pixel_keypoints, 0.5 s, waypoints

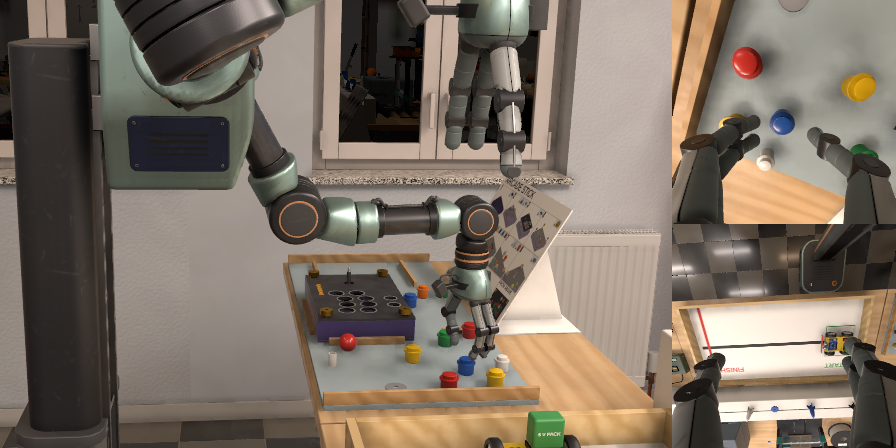R 133 -70 802, -3 97 23, -12 -23 97, 126, tips 0 -75 146, 12 74 147, -12 74 147. L 235 216 1627, -3 97 24, -51 -22 83, 52, tips 0 34 145, 12 -34 147, -12 -34 147. Base. Camera 649, 2 -97 -23

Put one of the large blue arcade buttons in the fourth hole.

R657175500 L631605504620692498636706511t500484499i500515499m500515499 B500500500
